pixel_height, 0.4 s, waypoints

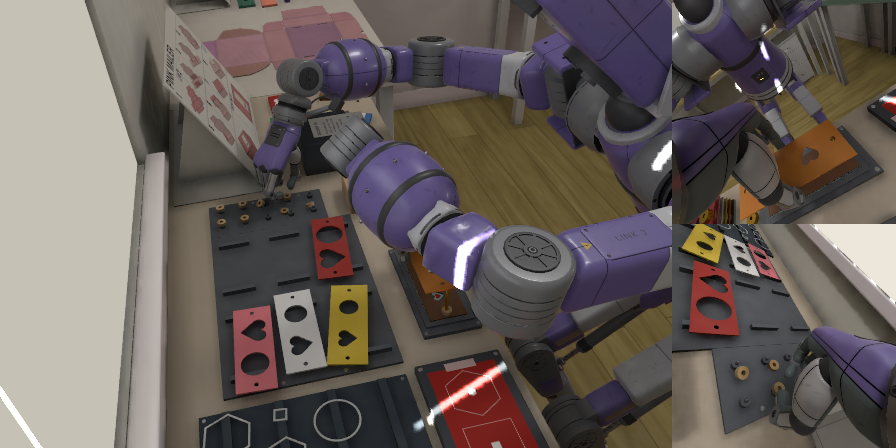R -145 701 956, 0 100 0, -55 0 -84, 9, tips 17 30 106, 18 64 108, 6 43 74, -10 40 66. L 101 640 706, 0 100 -1, -98 0 -20, 37, tips 15 -10 125, 15 -80 126, 6 -44 69, -10 -41 61. Base. Camera 717, -4 63 77, 100 7 0

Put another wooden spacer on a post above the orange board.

R285199001500500500496t500504500i500496500m500500500r500500500 L433253069499500500485t500497500i501502500m500500501r500500501 B500500500
